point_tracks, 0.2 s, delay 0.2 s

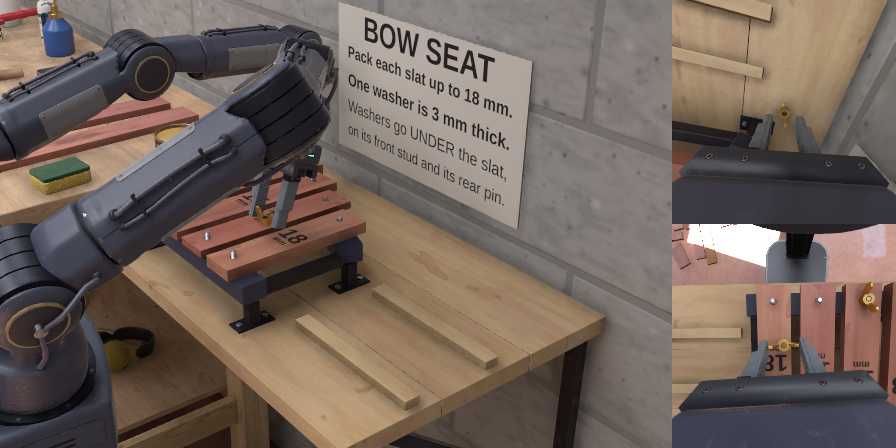R -99 -14 1376, -25 94 23, -66 -33 68, 44. L -65 -112 1752, 1 90 44, 71 -32 63, 32. Base. Camera 735, -1 -89 -45
0: (286.5, 134.3, 1.349)
1: (280.7, 220.6, 1.355)
2: (254.2, 206.3, 1.398)
10: (298.6, 101.6, 1.699)
11: (310.5, 159.1, 1.768)
12: (289.9, 166.9, 1.736)
base: (0.000, 0.000, 0.000)

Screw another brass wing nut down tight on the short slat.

0: (247.2, 142.3, 1.322)
1: (257.9, 229.2, 1.330)
2: (220.7, 223.3, 1.347)
10: (298.6, 101.6, 1.699)
11: (310.6, 159.1, 1.769)
12: (289.9, 166.9, 1.736)
